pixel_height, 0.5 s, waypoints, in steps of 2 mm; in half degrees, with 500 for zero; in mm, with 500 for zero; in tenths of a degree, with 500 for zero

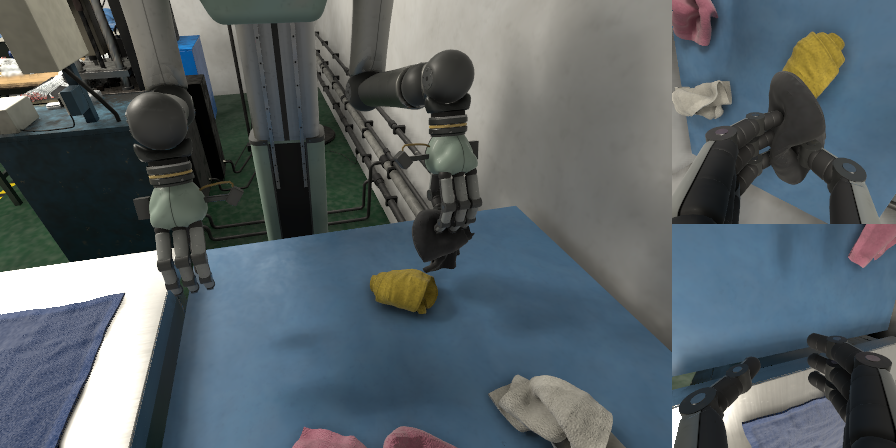R -231 397 381, 9 93 -36, 22 -37 -90, 50, tips 0 -35 145, 23 32 146, 0 33 147, -23 33 146. L 188 373 477, 7 93 -36, -25 37 90, 11, tips 0 13 145, 23 -10 146, 0 -16 148, -23 -11 146. Base. Camera 1378, -1 62 78, 100 2 0

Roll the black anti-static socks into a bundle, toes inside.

R195271491500500500501t500499500i500501500m500500500r500500500 L446218503500500499489t500490496i500502499m500509497r500504498 B518579561
